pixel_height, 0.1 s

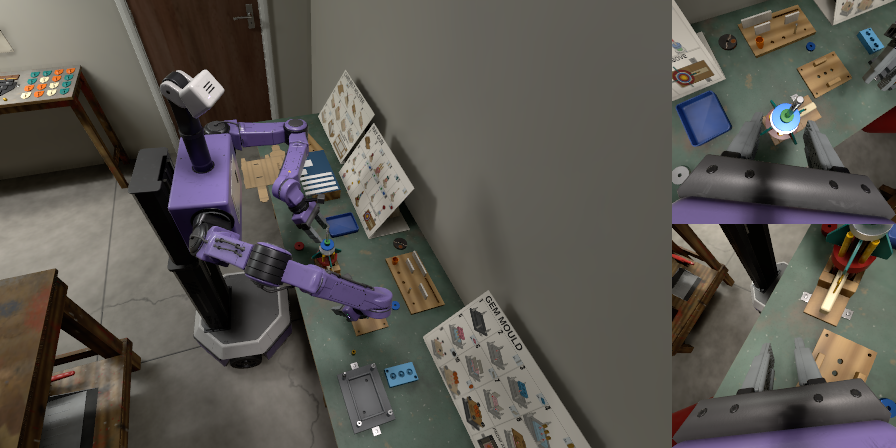R 55 1047 503, -46 82 33, 59 0 81, 31. L -13 975 747, 55 81 -21, -36 0 -93, 58. Base. Camera 1171, 3 78 63, 100 -4 0

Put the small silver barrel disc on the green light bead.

R339305125500500500500 L312225174500500500500 B500500500
